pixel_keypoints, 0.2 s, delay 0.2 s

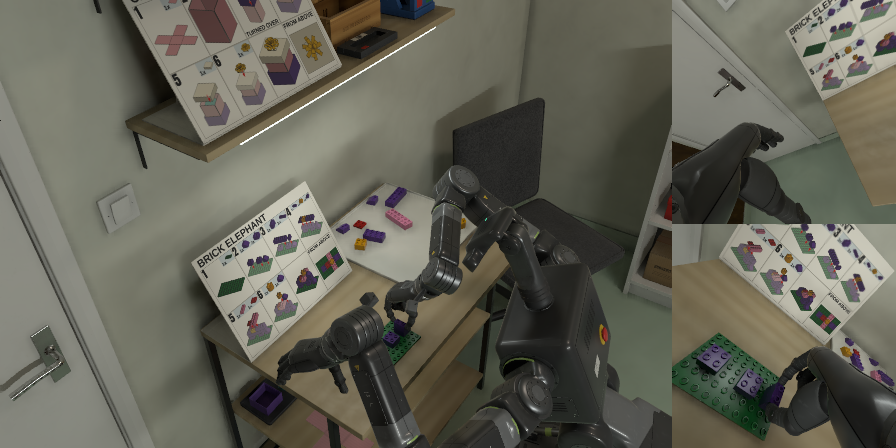R 166 246 1593, 7 79 61, -78 -34 53, 17, tips 20 24 125, 19 68 126, 6 45 63, -11 43 56, -22 42 51. L -39 307 1231, 7 79 60, 91 20 -37, 96, tips 15 12 123, 21 -106 124, 4 -106 125, -13 -107 122, -28 -104 102. Base. Camera 2001, -7 -79 -61

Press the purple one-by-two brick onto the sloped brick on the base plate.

R563578493572636492556624495t497492500i498509500m500499506r500499502l500500503 L474668500506743500454717500 B500500500
